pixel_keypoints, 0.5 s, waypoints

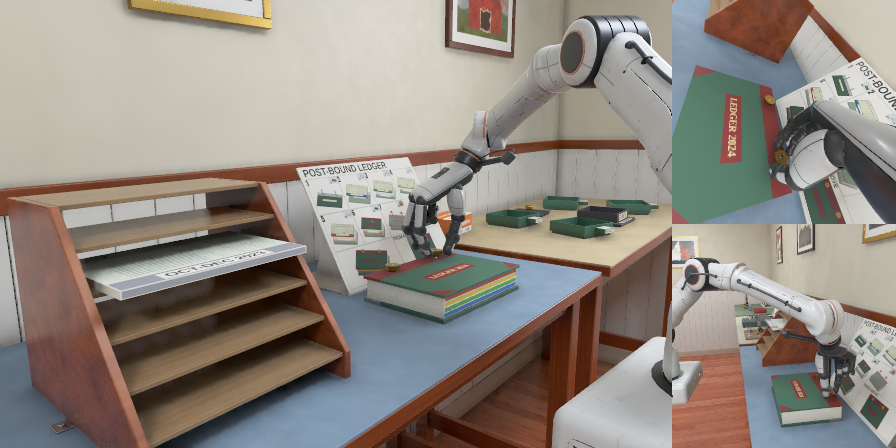R 226 52 1191, 2 98 19, -98 5 -18, 26, tips 24 41 177, 36 88 178, 4 89 177, -14 60 88, -31 58 79. Base. Camera 351, -2 -98 -18

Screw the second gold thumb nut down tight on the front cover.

R599454500603533498593534502t492518497i500482498m510493498r500500500l501500499 B500500500
